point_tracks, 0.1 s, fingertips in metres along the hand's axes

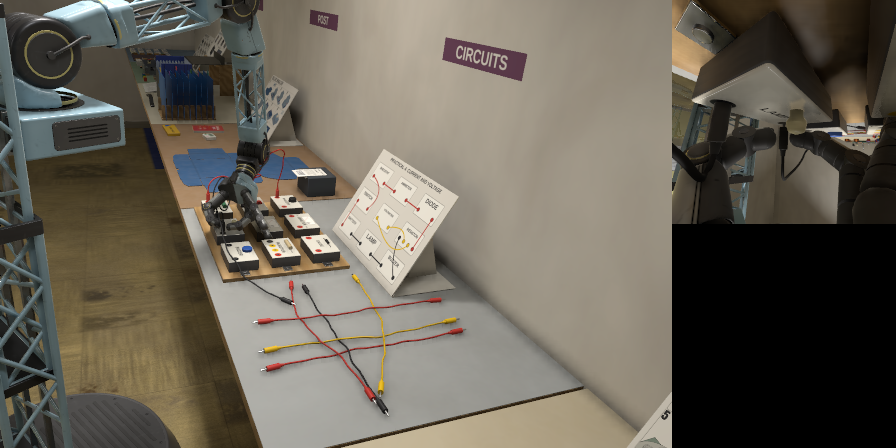R -319 10 1577, -24 85 -47, 97 16 -20, 16, tips 0 -22 157, 30 125 157, 0 17 160, -30 125 157. Base. Camera 712, 8 -92 -39
0: (236.3, 191.7, 1.633)
1: (216.9, 225.6, 1.580)
2: (228.5, 227.6, 1.573)
3 thumb: (0.000, -0.022, 0.157)
4 index: (0.030, 0.125, 0.157)
5 middle: (0.000, 0.017, 0.160)
6 ring: (-0.030, 0.125, 0.157)
base: (0.000, 0.000, 0.000)

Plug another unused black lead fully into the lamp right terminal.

0: (236.1, 188.7, 1.628)
1: (217.1, 222.4, 1.573)
2: (228.2, 224.2, 1.567)
3 thumb: (0.000, -0.021, 0.158)
5 middle: (0.000, 0.017, 0.161)
